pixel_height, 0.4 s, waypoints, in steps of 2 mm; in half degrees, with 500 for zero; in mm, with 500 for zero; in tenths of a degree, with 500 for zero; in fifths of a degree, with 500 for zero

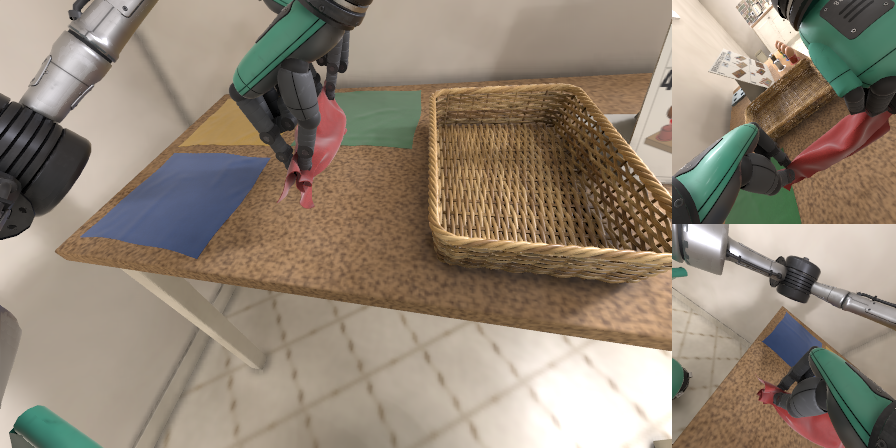R -68 163 251, 0 100 -1, -98 0 22, 0, tips 14 37 125, 17 52 126, 7 45 63, -10 43 56, -22 42 51. L -35 159 414, 0 100 0, -98 0 21, 0, tips 14 -36 125, 18 -51 126, 6 -45 63, -10 -43 56, -22 -42 51. Base. Head 22 28. Camera 1098, -10 73 67, 99 14 0

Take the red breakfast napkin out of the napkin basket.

R341176456t502516495i502485495m500500500r500500500l501500500 L362102458500500500501t502485495i501514495m500501501r500500500l501501500 B500500500 E500500
